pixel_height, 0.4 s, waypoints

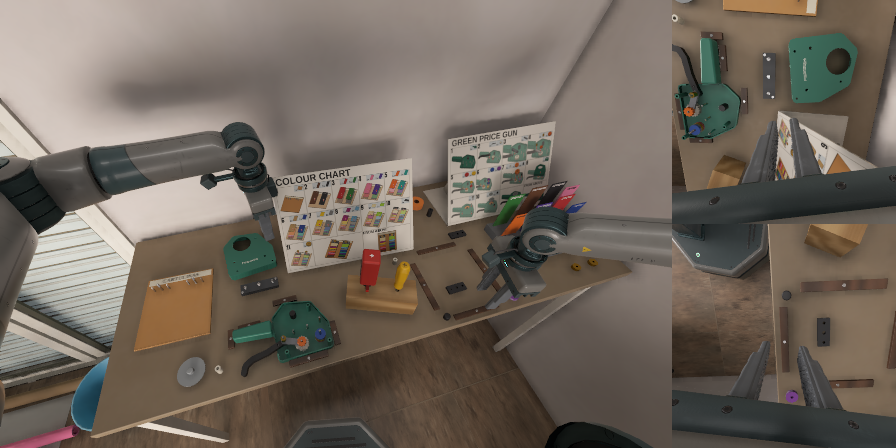R 385 655 326, 0 100 0, -9 0 100, 40. L -180 563 461, 0 100 0, -44 0 90, 18. Base. Camera 763, 0 76 65, 100 0 0

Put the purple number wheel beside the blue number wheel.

R522285071500500499500 L266231200 B500500500
